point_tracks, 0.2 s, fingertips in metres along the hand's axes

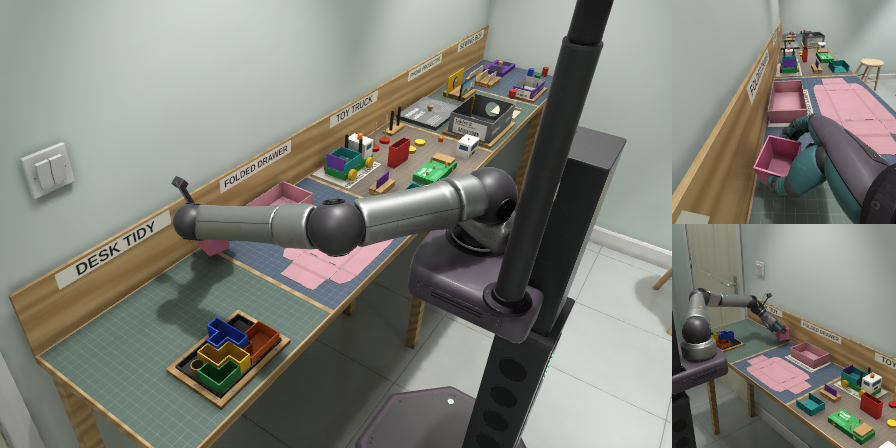R -309 12 1381, -43 34 84, 77 -35 53, 54, tips 15 10 124, 24 79 125, 7 80 125, -9 40 61, -21 39 55. Base. Camera 916, 4 -81 -58
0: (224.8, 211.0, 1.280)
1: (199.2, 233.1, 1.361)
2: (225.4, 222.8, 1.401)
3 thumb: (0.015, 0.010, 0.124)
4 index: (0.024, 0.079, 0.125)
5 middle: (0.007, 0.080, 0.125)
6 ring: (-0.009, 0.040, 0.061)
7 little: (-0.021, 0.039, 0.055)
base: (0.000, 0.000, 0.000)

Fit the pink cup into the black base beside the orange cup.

0: (236.8, 205.9, 1.244)
1: (206.8, 233.9, 1.308)
2: (223.4, 222.0, 1.350)
3 thumb: (0.016, 0.021, 0.124)
4 index: (0.023, 0.074, 0.124)
5 middle: (0.006, 0.074, 0.124)
6 ring: (-0.010, 0.040, 0.058)
7 little: (-0.021, 0.039, 0.053)
